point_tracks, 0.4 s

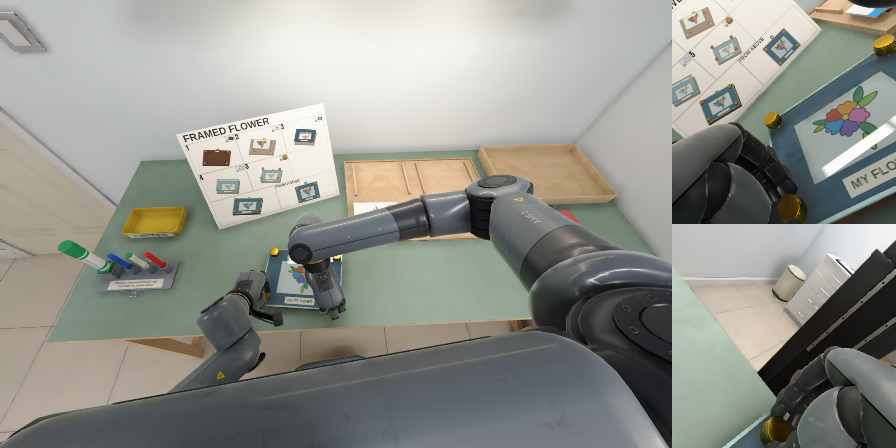R -9 201 664, -1 55 84, 35 79 -51, 18, tips 16 28 124, 25 64 125, 6 62 125, -13 40 66. L -191 190 672, 0 55 83, 9 83 -55, 19, tips 16 -27 124, 25 -64 125, 6 -62 125, -13 -40 67. Base. Head -9 57. Camera 1470, 0 -54 -84
0: (331.7, 284.3, 0.563)
1: (329.2, 293.4, 0.673)
2: (334.2, 307.2, 0.654)
3: (0.016, 0.028, 0.124)
4: (0.025, 0.064, 0.125)
5: (0.006, 0.062, 0.125)
6: (-0.013, 0.040, 0.066)
10: (249.8, 278.0, 0.571)
11: (261.9, 302.3, 0.661)
12: (263.0, 287.6, 0.682)
13: (0.016, -0.027, 0.124)
14: (0.025, -0.064, 0.125)
15: (0.006, -0.062, 0.125)
16: (-0.013, -0.040, 0.067)
base: (0.000, 0.000, 0.000)
head: (-0.156, 0.996)

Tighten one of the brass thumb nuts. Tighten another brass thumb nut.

0: (332.6, 285.1, 0.563)
1: (333.6, 296.9, 0.669)
2: (331.5, 304.4, 0.659)
3: (0.020, 0.058, 0.112)
4: (0.024, 0.049, 0.119)
5: (0.006, 0.049, 0.119)
6: (-0.013, 0.040, 0.063)
10: (250.6, 277.2, 0.573)
11: (260.5, 297.6, 0.668)
12: (265.4, 291.2, 0.678)
13: (0.021, -0.058, 0.111)
14: (0.024, -0.052, 0.120)
15: (0.006, -0.051, 0.118)
16: (-0.013, -0.041, 0.062)
